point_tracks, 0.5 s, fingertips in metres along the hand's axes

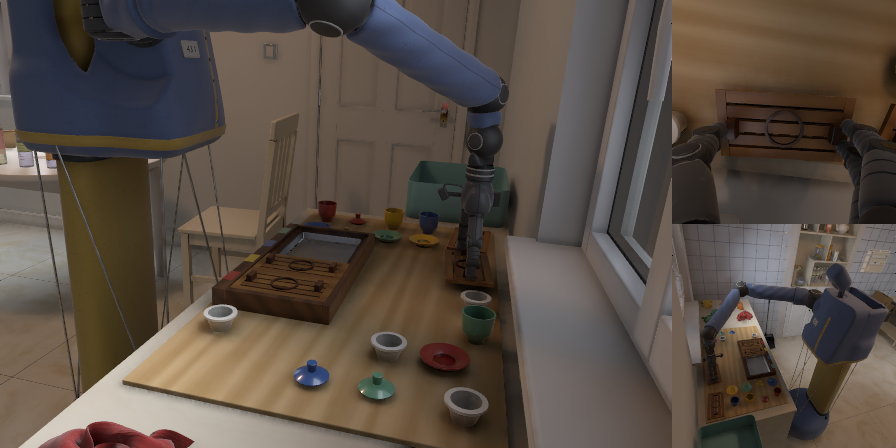R 304 72 1202, -4 95 30, 19 -29 94, 147, tips 0 -85 177, 15 84 178, -15 84 179. Base. Camera 475, 4 -95 -30
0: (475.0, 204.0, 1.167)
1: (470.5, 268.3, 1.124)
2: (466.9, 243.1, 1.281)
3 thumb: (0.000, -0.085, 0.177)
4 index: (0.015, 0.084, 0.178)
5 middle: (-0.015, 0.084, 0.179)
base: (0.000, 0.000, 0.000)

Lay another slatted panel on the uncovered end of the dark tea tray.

0: (441.0, 186.0, 1.181)
1: (448.0, 248.5, 1.148)
2: (424.3, 225.8, 1.290)
3 thumb: (0.000, -0.075, 0.181)
4 index: (0.015, 0.075, 0.181)
5 middle: (-0.015, 0.076, 0.181)
